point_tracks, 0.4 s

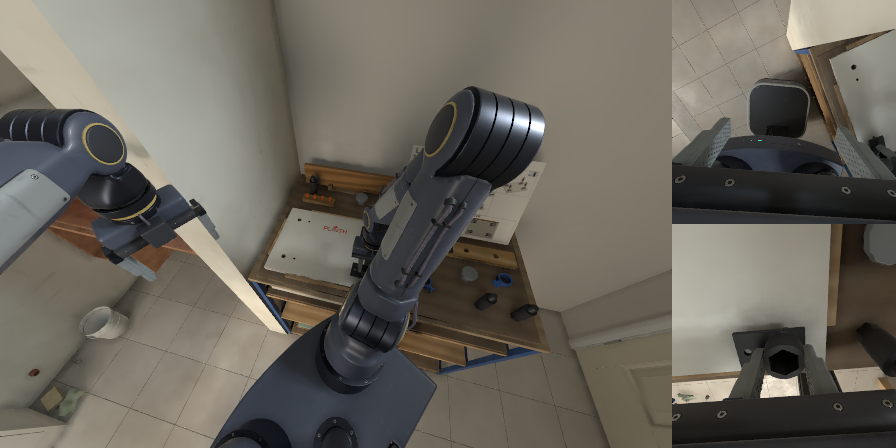R 101 144 710, -4 71 70, 97 20 -15, 38. L -285 52 416, 0 62 79, 69 -57 45, 110. Base. Head -46 52. Camera 726, 0 -61 -79
0: (372.8, 243.9, 0.626)
1: (357.8, 266.3, 0.714)
2: (376.0, 270.5, 0.705)
10: (136.3, 207.8, 0.321)
11: (214.1, 230.5, 0.445)
12: (144.1, 274.6, 0.387)
base: (0.000, 0.000, 0.000)
head: (-0.811, 0.909)

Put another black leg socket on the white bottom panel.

0: (373.5, 246.0, 0.641)
1: (359.7, 267.9, 0.729)
2: (375.7, 271.6, 0.721)
10: (136.4, 207.8, 0.321)
11: (214.1, 230.4, 0.445)
12: (144.2, 274.6, 0.387)
base: (0.000, 0.000, 0.001)
head: (-0.810, 0.908)
